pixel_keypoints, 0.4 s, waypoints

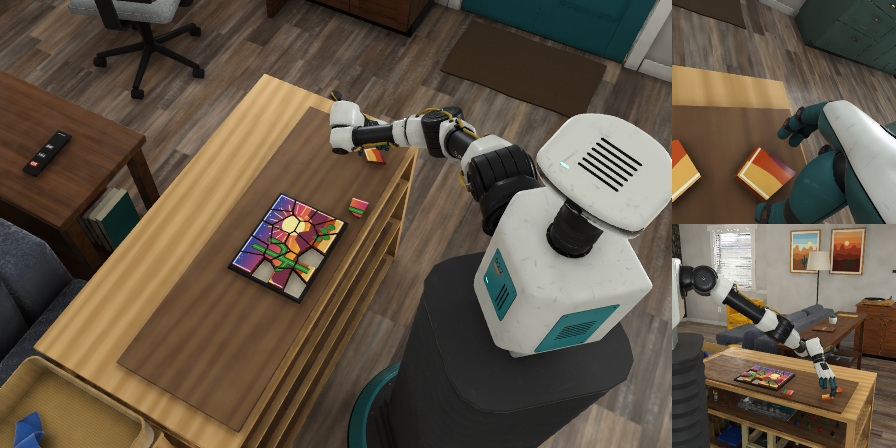R 112 -225 1771, 0 53 85, 91 -34 22, 69, tips 15 5 124, 24 89 126, 7 89 126, -10 40 66, -22 39 59. Base. Camera 1428, 2 -54 -84

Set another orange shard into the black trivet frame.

R539344502522394501552378502t500500500i500500500m500500500r500500500l500500500 B500500500
